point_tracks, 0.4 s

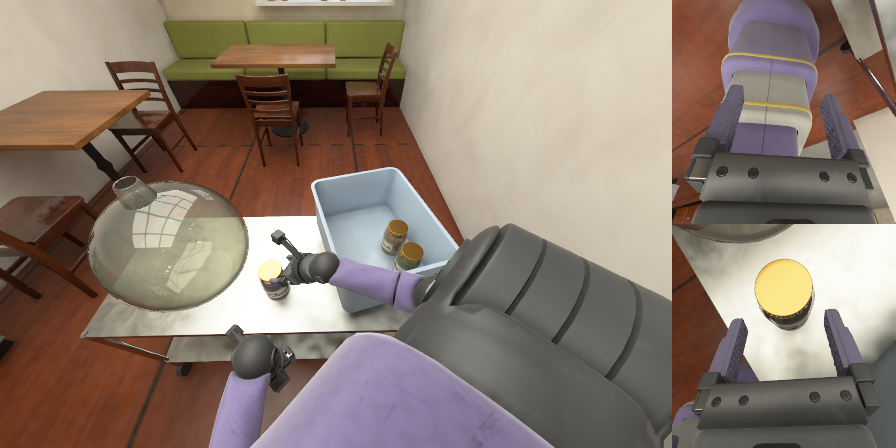R -142 121 596, -68 17 71, 44 -68 58, 68. L -127 324 487, 0 65 76, 69 -55 47, 68. Camera 718, 0 -65 -76
0: (308.3, 267.1, 0.510)
1: (271.5, 282.3, 0.571)
2: (290.7, 255.7, 0.622)
10: (262.9, 362.0, 0.396)
11: (292.2, 355.1, 0.508)
12: (259.2, 390.1, 0.466)

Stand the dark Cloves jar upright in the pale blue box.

0: (308.8, 269.8, 0.520)
1: (272.5, 284.4, 0.580)
2: (291.3, 258.1, 0.631)
10: (264.6, 363.2, 0.406)
11: (292.9, 356.1, 0.518)
12: (260.7, 390.4, 0.476)
